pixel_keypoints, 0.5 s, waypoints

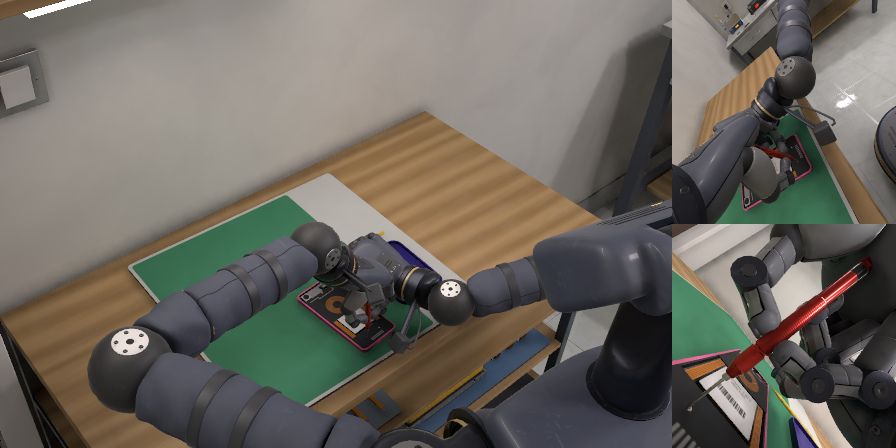R 3 75 1368, -52 8 85, -63 -71 -32, 0, tips 35 65 102, 20 42 63, 5 40 64, -10 38 59, -22 37 55. L 50 150 1262, -4 78 62, -73 40 -55, 0, tips 18 -34 106, 20 -54 108, 7 -45 62, -10 -43 56, -22 -42 51. Base. Camera 1796, 2 -75 -66

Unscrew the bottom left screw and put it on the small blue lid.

R540560500t500500500i500500501m500500500r500500500l500500500 L536555499527644500534637498t500495497i500506496m500500500r500500500l501500501
